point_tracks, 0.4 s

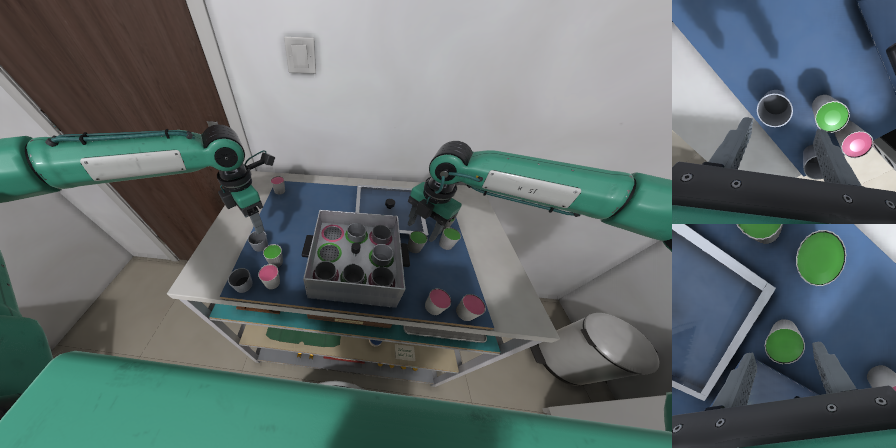R 239 13 621, 0 68 73, 62 58 -53, 62. L -221 -10 598, 1 68 73, 62 57 -54, 67. Base. Camera 567, 0 -67 -74
0: (435.6, 194.4, 0.533)
1: (409.5, 219.4, 0.643)
2: (433.8, 236.9, 0.599)
10: (237.2, 183.0, 0.510)
11: (259.3, 228.9, 0.575)
12: (245.4, 210.6, 0.622)
base: (0.000, 0.000, 0.000)

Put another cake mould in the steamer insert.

0: (435.7, 194.4, 0.533)
1: (409.6, 219.4, 0.643)
2: (433.8, 236.9, 0.600)
10: (237.4, 191.4, 0.537)
11: (258.4, 234.2, 0.602)
12: (245.1, 216.2, 0.649)
